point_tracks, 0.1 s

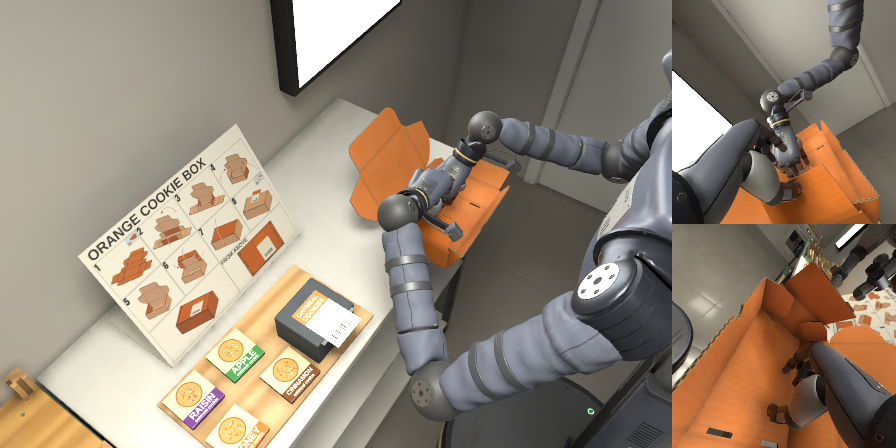R 250 -36 1436, -9 55 83, -69 57 -45, 33, tips 15 14 124, 15 80 125, 6 44 74, -10 40 66, -21 39 60. L 221 -47 1268, 25 28 93, -47 87 -14, 33, tips 15 -11 125, 15 -75 126, 6 -43 74, -10 -40 66, -21 -39 59. Base. Camera 1962, -2 -63 -78
0: (452.7, 177.1, 1.336)
1: (446.8, 201.8, 1.448)
2: (433.3, 214.3, 1.424)
3: (0.015, 0.014, 0.124)
4: (0.015, 0.080, 0.125)
5: (0.006, 0.044, 0.074)
6: (-0.010, 0.040, 0.066)
7: (-0.021, 0.039, 0.060)
10: (434.5, 181.0, 1.157)
11: (434.4, 211.7, 1.265)
12: (445.7, 189.9, 1.272)
13: (0.015, -0.011, 0.125)
14: (0.015, -0.075, 0.126)
15: (0.006, -0.043, 0.074)
16: (-0.010, -0.040, 0.066)
17: (-0.021, -0.039, 0.059)
base: (0.000, 0.000, 0.000)

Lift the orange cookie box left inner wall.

0: (451.8, 181.2, 1.349)
1: (446.1, 205.7, 1.460)
2: (433.4, 217.7, 1.437)
3: (0.014, 0.016, 0.125)
4: (0.016, 0.080, 0.126)
5: (0.006, 0.043, 0.074)
10: (434.6, 172.6, 1.144)
11: (430.3, 212.0, 1.243)
12: (442.0, 189.6, 1.259)
14: (0.015, -0.078, 0.126)
